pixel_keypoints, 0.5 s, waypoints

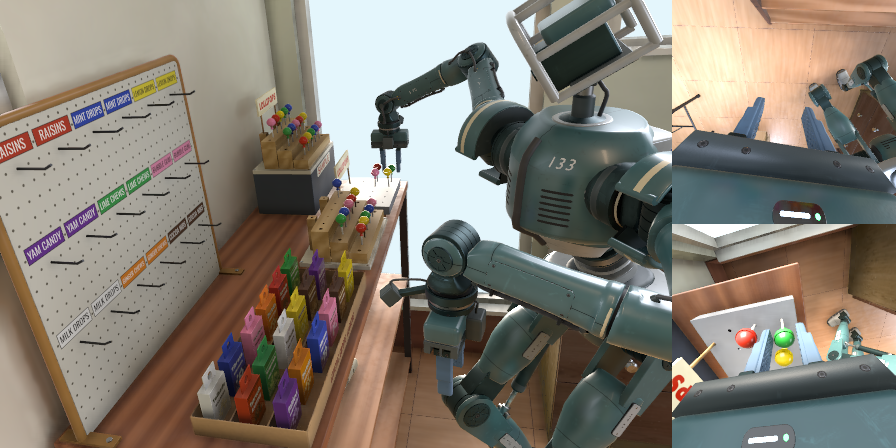R 175 -176 1720, 9 89 44, 97 2 -24, 33. L 169 218 803, 9 89 44, 42 -43 80, 53. Base. Camera 686, -9 -89 -44

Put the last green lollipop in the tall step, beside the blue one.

R552356496548411496560411497 L614618500619696500607744500 B500500500
